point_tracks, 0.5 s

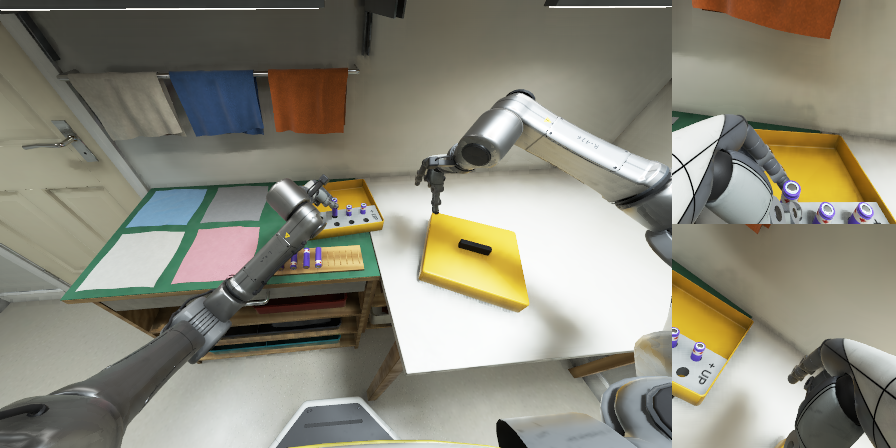R 247 -81 620, 0 70 71, -6 -71 70, 74, tips 9 -10 133, 17 112 134, 7 47 80, -11 44 71. L -10 -70 721, 64 33 69, 37 66 -66, 5, tips 16 -35 134, 17 -65 136, 7 -49 68, -11 -46 61. Base. Head -4 45. Camera 563, 0 -70 -71
0: (438.3, 153.8, 0.535)
1: (430.2, 204.8, 0.588)
2: (418.6, 183.8, 0.653)
3: (0.009, -0.010, 0.133)
4: (0.017, 0.112, 0.134)
5: (0.007, 0.047, 0.080)
6: (-0.011, 0.044, 0.071)
10: (304.7, 184.2, 0.637)
11: (333.4, 203.5, 0.712)
12: (330.6, 198.9, 0.729)
13: (0.016, -0.035, 0.134)
14: (0.017, -0.065, 0.136)
15: (0.007, -0.049, 0.068)
16: (-0.011, -0.046, 0.061)
base: (0.000, 0.000, 0.000)
head: (-0.064, 0.790)

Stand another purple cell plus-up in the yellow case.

0: (438.3, 153.9, 0.535)
1: (430.2, 204.8, 0.588)
2: (418.6, 183.8, 0.654)
5: (0.006, 0.047, 0.081)
6: (-0.011, 0.043, 0.072)
10: (305.1, 185.6, 0.640)
11: (333.4, 204.0, 0.717)
12: (331.1, 200.3, 0.730)
13: (0.018, -0.041, 0.133)
14: (0.018, -0.059, 0.134)
15: (0.007, -0.048, 0.070)
16: (-0.011, -0.046, 0.062)
